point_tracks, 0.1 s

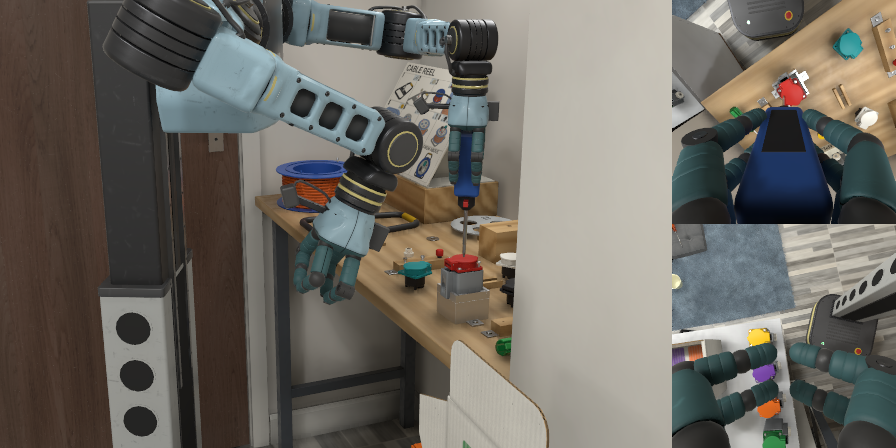R -34 95 1046, -43 89 17, -17 -27 95, 9, tips 19 -13 109, 19 12 109, -19 13 109, -19 -13 109. L 219 -86 1421, 0 96 28, 20 -28 94, 32, tips 18 24 130, 19 -24 130, -19 -25 130, -19 26 131. Base. Camera 575, -1 -96 -28
0: (349.3, 213.5, 1.025)
1: (309.6, 303.5, 1.032)
2: (306.3, 295.3, 1.059)
3: (0.019, -0.013, 0.109)
4: (0.019, 0.012, 0.109)
5: (-0.019, 0.013, 0.109)
6: (-0.019, -0.013, 0.109)
10: (468.2, 101.3, 1.387)
11: (465.6, 169.0, 1.445)
12: (463.9, 175.7, 1.396)
13: (0.018, 0.024, 0.130)
14: (0.019, -0.024, 0.130)
15: (-0.019, -0.025, 0.130)
16: (-0.019, 0.026, 0.131)
base: (0.000, 0.000, 0.000)

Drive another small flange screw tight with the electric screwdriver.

0: (349.3, 213.4, 1.025)
1: (309.7, 303.4, 1.033)
2: (306.4, 295.2, 1.060)
4: (0.019, 0.013, 0.109)
10: (477.5, 99.9, 1.402)
11: (475.5, 168.0, 1.453)
12: (473.4, 172.6, 1.419)
13: (0.017, 0.001, 0.122)
14: (0.023, 0.012, 0.112)
15: (-0.015, 0.013, 0.111)
16: (-0.015, -0.014, 0.111)
